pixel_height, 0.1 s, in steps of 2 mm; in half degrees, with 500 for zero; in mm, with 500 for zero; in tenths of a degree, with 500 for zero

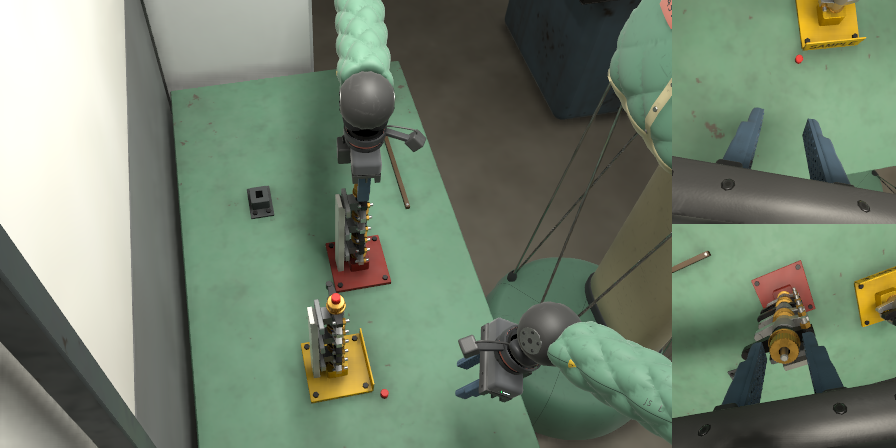R 48 952 756, 0 100 0, 6 0 -100, 37. L 210 1041 429, -41 91 7, 15 0 99, 40. Base. Camera 1981, 0 82 58, 100 0 0

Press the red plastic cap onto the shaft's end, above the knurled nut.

R361184515500443500500 L464377470 B500500500
